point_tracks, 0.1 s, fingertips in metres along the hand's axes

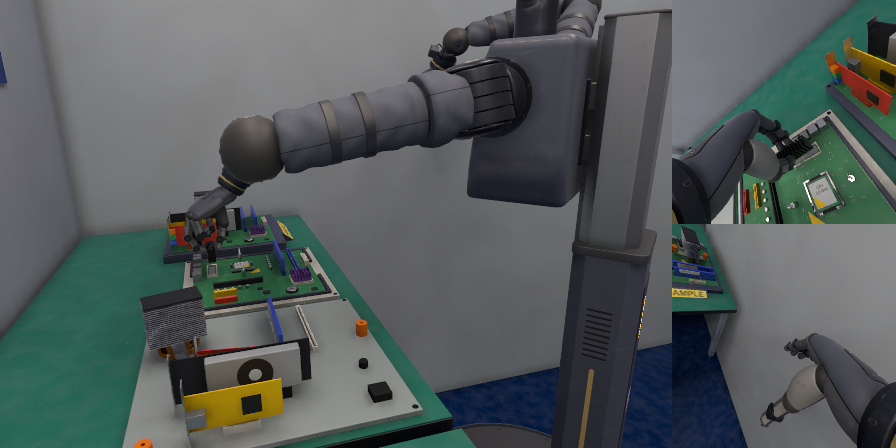R 242 -321 1383, 3 96 29, -80 -15 59, 96, tips 15 -12 123, 21 106 124, 4 106 125, -13 107 122, -28 104 102. L -270 48 1002, 3 96 29, 96 -11 24, 12, tips 16 -33 124, 23 -61 125, 7 -60 125, -10 -42 56, -22 -42 51. Base. Camera 388, -3 -96 -29
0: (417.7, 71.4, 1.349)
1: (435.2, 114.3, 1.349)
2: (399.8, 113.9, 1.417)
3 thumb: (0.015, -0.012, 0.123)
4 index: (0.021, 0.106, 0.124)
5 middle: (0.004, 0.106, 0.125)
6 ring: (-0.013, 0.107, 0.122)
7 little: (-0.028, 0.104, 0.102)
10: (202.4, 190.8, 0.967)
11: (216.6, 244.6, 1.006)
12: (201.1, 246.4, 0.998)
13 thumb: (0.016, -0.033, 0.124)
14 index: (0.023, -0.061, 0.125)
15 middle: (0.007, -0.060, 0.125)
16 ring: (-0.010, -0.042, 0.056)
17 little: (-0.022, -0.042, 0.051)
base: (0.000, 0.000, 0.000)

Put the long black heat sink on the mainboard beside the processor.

0: (417.9, 71.2, 1.348)
1: (435.3, 114.2, 1.348)
2: (399.9, 113.7, 1.416)
10: (202.6, 197.7, 0.973)
11: (213.6, 251.3, 1.011)
12: (204.0, 252.4, 1.006)
13 thumb: (0.016, -0.044, 0.121)
14 index: (0.023, -0.055, 0.123)
15 middle: (0.006, -0.053, 0.122)
16 ring: (-0.011, -0.042, 0.057)
